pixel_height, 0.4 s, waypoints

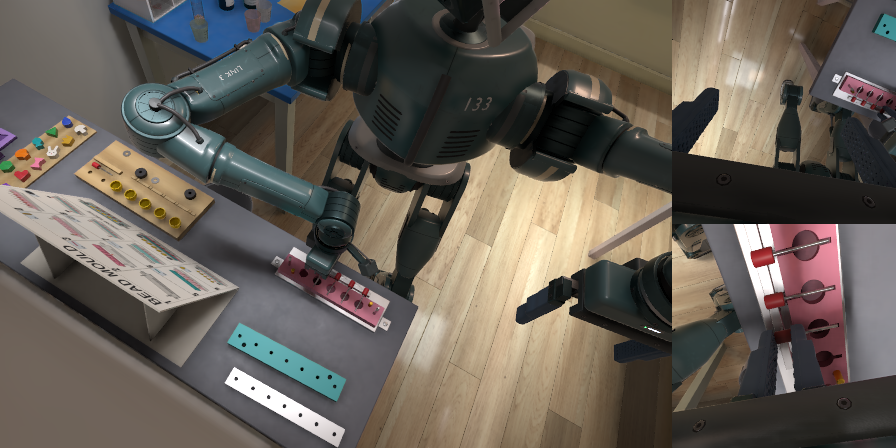R 73 733 312, 0 100 -1, -48 0 -87, 14. L 337 414 109, 1 100 0, -94 1 35, 110. Base. Camera 773, 11 86 49, 99 -13 0

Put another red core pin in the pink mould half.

R324266038500500500510 L574332359 B500500500
